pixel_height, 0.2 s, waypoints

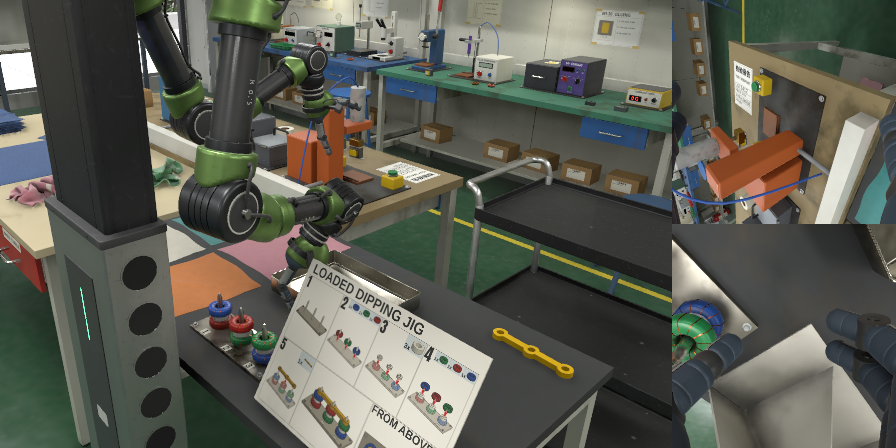R -46 693 1141, 3 100 -7, 98 -2 20, 56, tips 0 -37 145, 12 36 146, -12 36 147. L 23 456 1688, 55 67 51, -49 74 -46, 126, tips 0 75 145, 12 -74 147, -12 -74 147. Base. Camera 814, 1 41 91, 100 -2 0

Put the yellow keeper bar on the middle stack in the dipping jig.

R324300121500523498501t500500500m500500500 L340127358500500500500 B499500500
